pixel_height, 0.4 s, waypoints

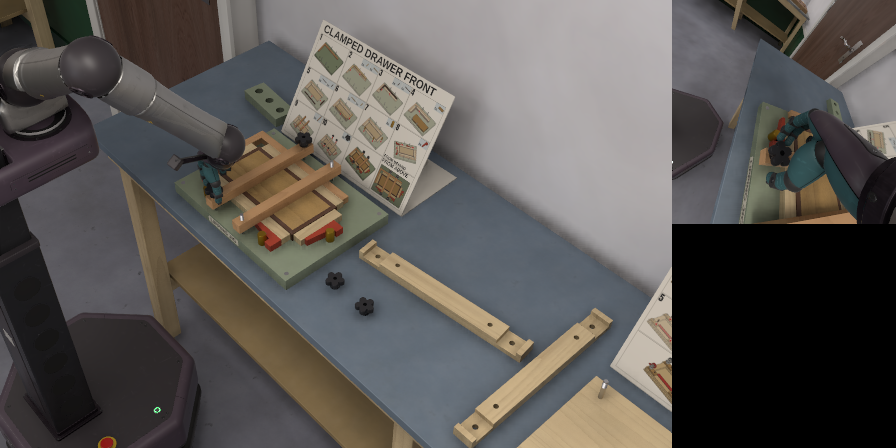R -278 1343 1450, 0 100 0, -37 0 93, 49, tips 15 7 124, 24 70 125, 6 70 125, -10 41 66, -22 39 60. Base. Camera 1440, 0 71 70, 100 0 0

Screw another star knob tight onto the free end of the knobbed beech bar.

R212186097500500500496i500499500m500493500r500500500l501500500 B500500500
